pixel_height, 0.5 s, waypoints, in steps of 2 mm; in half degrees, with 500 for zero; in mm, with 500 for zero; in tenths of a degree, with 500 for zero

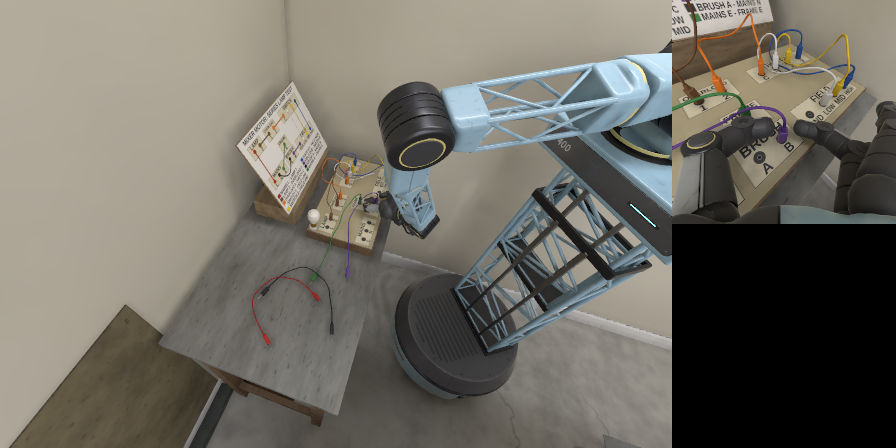R 206 856 803, -38 47 80, 89 -6 46, 23, tips 0 -24 158, 30 119 161, 0 22 160, -30 122 159. Base. Camera 1732, 5 79 61, 100 -6 0

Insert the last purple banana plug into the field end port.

R375196440500500500499t500499499i500506496m500500499r500503497
